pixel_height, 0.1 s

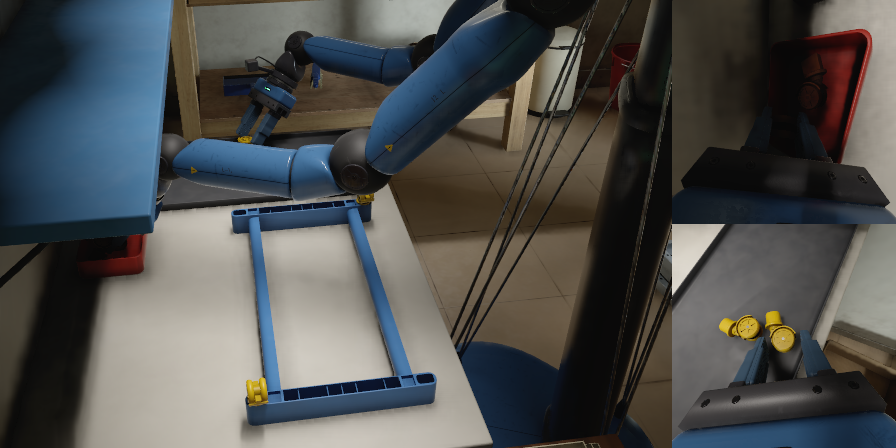R -192 767 1473, -51 74 -43, -66 -2 75, 45. L -411 751 1059, -64 76 8, 77 64 0, 34. Base. Camera 801, 0 56 83, 100 0 0

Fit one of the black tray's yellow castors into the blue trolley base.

R250139025499500498465 L101239044500500500518 B500500500
